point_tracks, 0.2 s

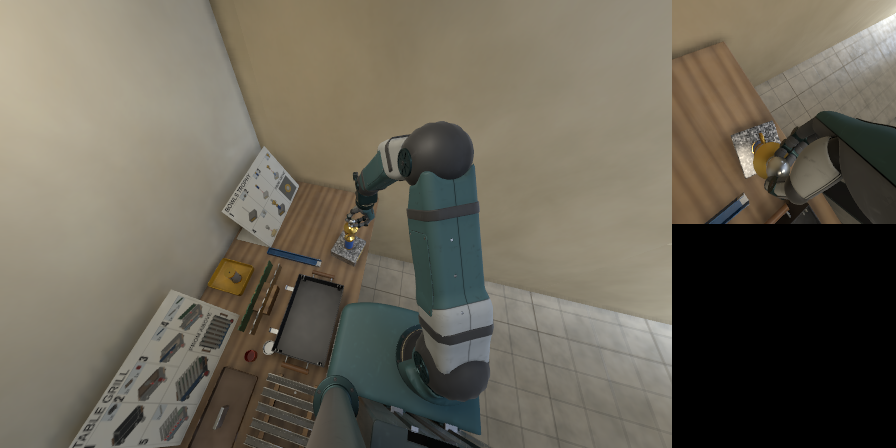R 65 -13 887, -60 42 68, 80 32 51, 24, tips 15 27 124, 21 66 125, 4 65 125. Camera 1026, 0 -52 -85
0: (373.0, 205.5, 0.805)
1: (347.0, 217.9, 0.876)
2: (355.5, 221.5, 0.898)
3: (0.015, 0.027, 0.124)
4: (0.021, 0.066, 0.125)
5: (0.004, 0.065, 0.125)

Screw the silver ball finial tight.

0: (371.6, 213.4, 0.787)
1: (348.7, 217.6, 0.882)
2: (353.9, 222.4, 0.891)
3: (0.019, 0.046, 0.118)
4: (0.021, 0.056, 0.122)
5: (0.004, 0.059, 0.123)
